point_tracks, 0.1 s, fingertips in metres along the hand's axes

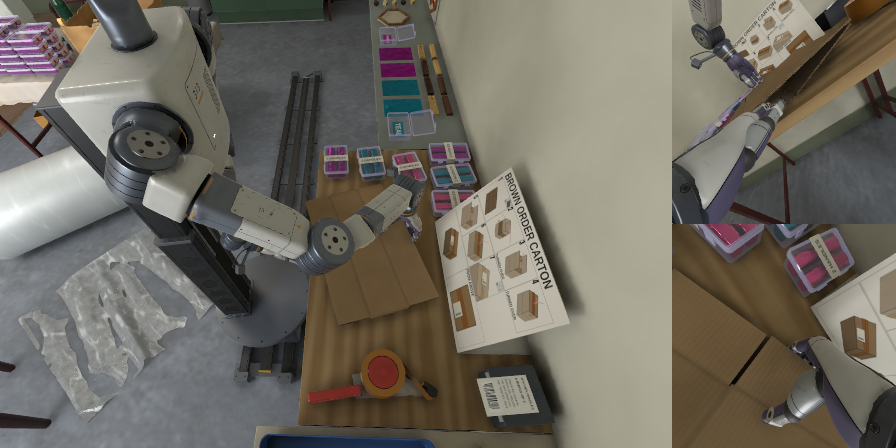R 183 26 1034, -45 62 65, 85 6 53, 85, tips 15 -4 124, 21 96 126, 4 97 125, -12 97 121, -28 98 106. L -130 124 1072, 39 51 77, -92 23 31, 29, tips 56 -104 75, 27 -143 97, 5 -153 103, -18 -142 101, -40 -124 84. Base. Camera 1719, -5 -56 -82
0: (415.3, 206.8, 0.957)
1: (379.6, 230.4, 1.007)
2: (404.5, 232.0, 1.062)
3 thumb: (0.015, -0.004, 0.124)
4 index: (0.021, 0.096, 0.126)
5 middle: (0.004, 0.097, 0.125)
6 ring: (-0.012, 0.097, 0.121)
7 little: (-0.028, 0.098, 0.106)
10: (276.7, 243.9, 0.980)
11: (289.2, 262.1, 1.080)
12: (302.4, 259.2, 1.065)
13 thumb: (0.056, -0.104, 0.075)
14 index: (0.027, -0.143, 0.097)
15 middle: (0.005, -0.153, 0.103)
16 ring: (-0.018, -0.142, 0.101)
17 little: (-0.040, -0.124, 0.084)
base: (0.000, 0.000, 0.000)

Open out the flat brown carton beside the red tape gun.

0: (414.4, 209.5, 0.965)
1: (377.5, 232.4, 1.010)
2: (403.5, 234.8, 1.071)
4 index: (0.020, 0.107, 0.124)
5 middle: (0.005, 0.101, 0.125)
7 little: (-0.028, 0.099, 0.105)
10: (281.1, 244.1, 0.978)
11: (292.7, 262.7, 1.078)
12: (306.1, 259.2, 1.064)
13 thumb: (0.057, -0.103, 0.075)
15 middle: (0.005, -0.154, 0.101)
16 ring: (-0.018, -0.145, 0.097)
17 little: (-0.040, -0.123, 0.085)
